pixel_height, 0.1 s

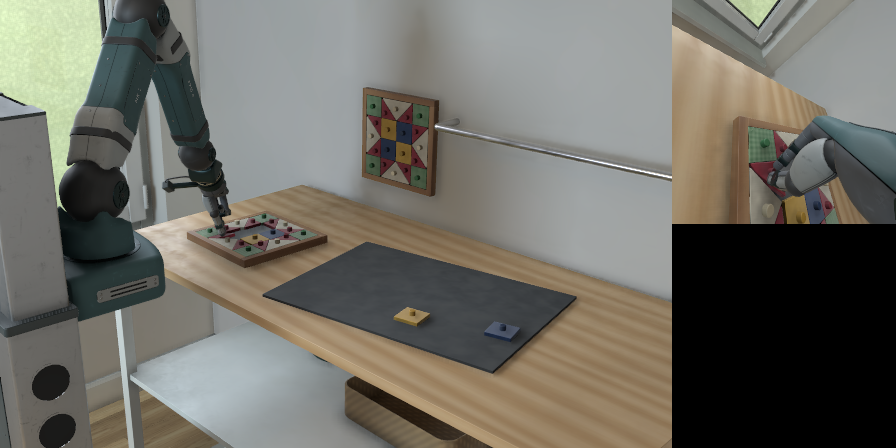R -267 673 1833, 19 98 -4, 6 3 100, 0, tips 15 32 125, 17 51 125, 7 44 68. Base. Camera 710, 0 34 94, 100 0 0

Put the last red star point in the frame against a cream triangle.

R222227037500500500504t500497500i499505501m500499501
